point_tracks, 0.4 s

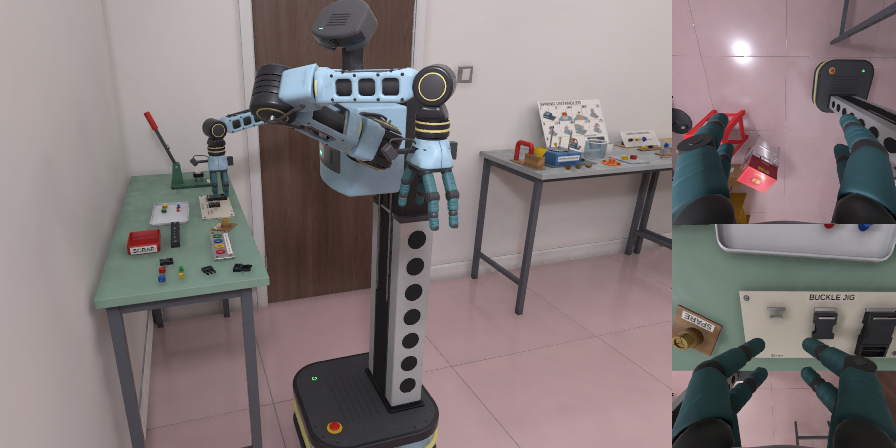R -410 -116 1730, 0 93 36, -31 -35 89, 38, tips 19 -27 131, 19 27 131, -19 27 131, -19 -27 131. L 166 -26 894, 0 93 36, -29 -34 89, 112, tips 19 66 131, 19 -66 131, -19 -66 131, -19 66 131. Base. Camera 590, 0 -93 -36
0: (216.2, 157.1, 1.686)
1: (220.0, 192.7, 1.705)
2: (218.4, 188.0, 1.756)
3: (0.019, -0.027, 0.131)
4: (0.019, 0.027, 0.131)
5: (-0.019, 0.027, 0.131)
6: (-0.019, -0.027, 0.131)
10: (430.0, 143.7, 0.851)
11: (409.9, 198.2, 0.953)
12: (443.2, 220.9, 0.835)
13: (0.019, 0.066, 0.131)
14: (0.019, -0.066, 0.131)
15: (-0.019, -0.066, 0.131)
16: (-0.019, 0.066, 0.131)
base: (0.000, 0.000, 0.000)

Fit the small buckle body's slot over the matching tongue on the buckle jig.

0: (201.7, 167.8, 1.553)
1: (206.0, 206.4, 1.570)
2: (204.3, 201.0, 1.621)
4: (0.019, 0.026, 0.131)
6: (-0.019, -0.026, 0.131)
10: (430.1, 143.9, 0.851)
11: (410.0, 198.3, 0.953)
12: (443.3, 221.1, 0.835)
